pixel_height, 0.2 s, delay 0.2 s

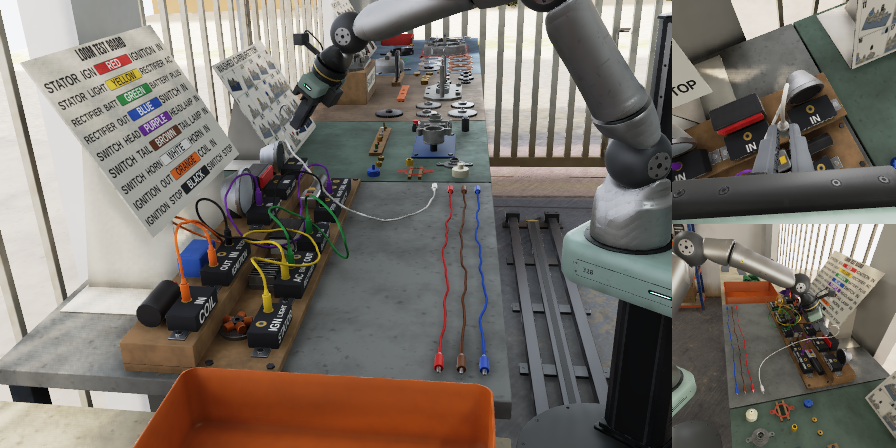R -96 344 1385, -51 81 29, 49 0 87, 10. Base. Camera 527, -2 39 92, 100 5 0

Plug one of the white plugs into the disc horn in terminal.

R293134139505481512490 B500500500
